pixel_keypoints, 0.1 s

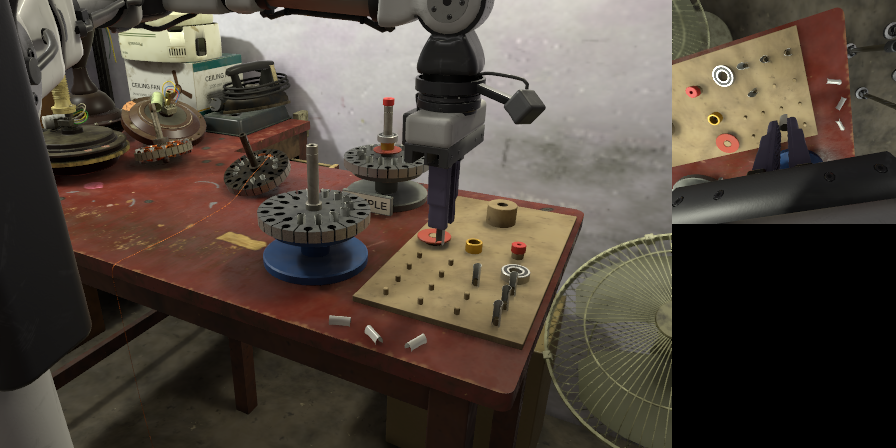R 119 -11 613, 2 91 41, -53 36 -77, 10. Base. Camera 354, -1 -91 -41

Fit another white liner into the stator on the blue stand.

R564301515566456509555467516 B500500500
